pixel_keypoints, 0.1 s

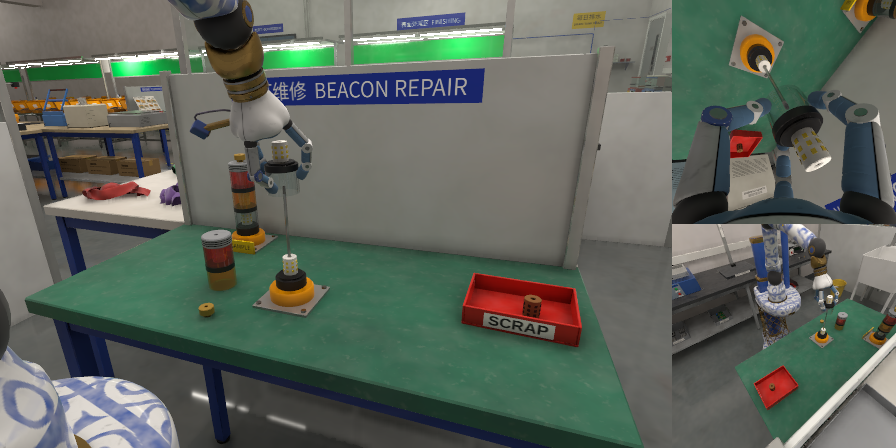R -96 -80 686, 19 74 65, 35 -67 66, 51, tips 0 -25 146, 34 19 146, -32 17 146. Base. Camera 389, -3 -94 -33

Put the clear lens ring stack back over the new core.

R420348508435457515449427500t500509497i486493496m514494496 B500500500
